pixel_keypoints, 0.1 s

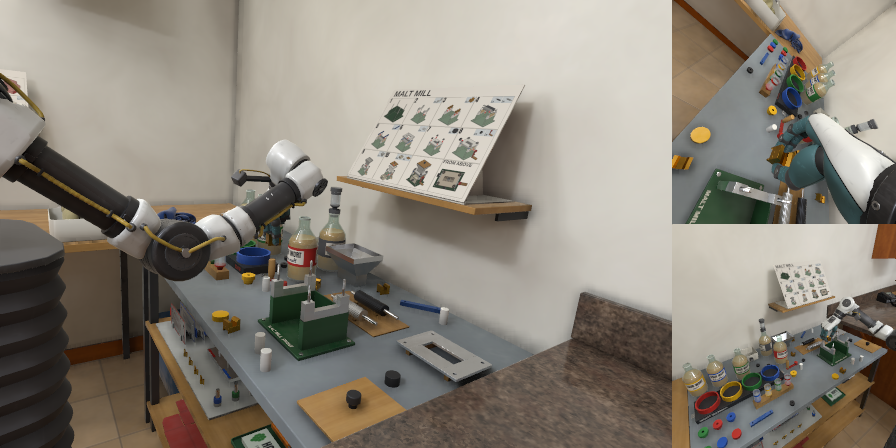R -153 34 1020, 5 96 27, -44 -22 87, 18, tips 15 29 124, 24 62 125, 7 62 125, -10 42 57, -21 40 52. Base. Camera 471, 8 -97 -22

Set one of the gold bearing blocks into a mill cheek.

R448455481453529491449526477t502517495i499492497m499491497r500501499l500501499 B500500500
